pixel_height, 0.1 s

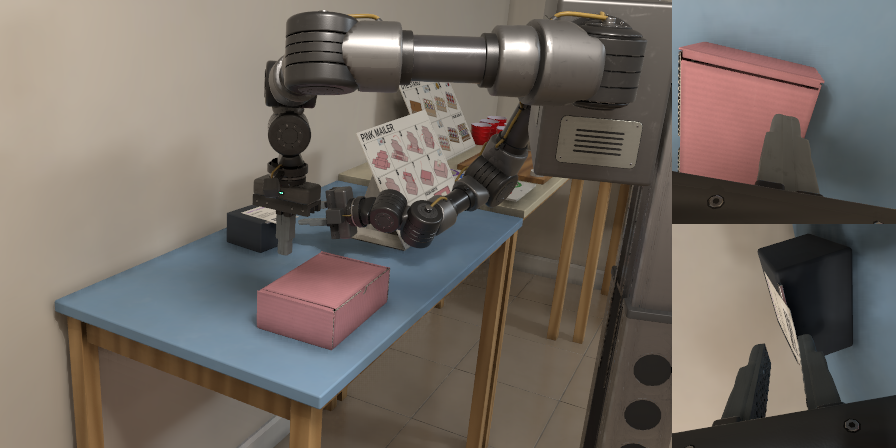R -48 537 1614, -90 21 38, 17 98 -12, 24. L -66 468 1219, 0 100 0, -89 0 46, 0. Base. Camera 629, 2 33 95, 100 -5 0

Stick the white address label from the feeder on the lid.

R295216080498486503494 L284246161 B500500500
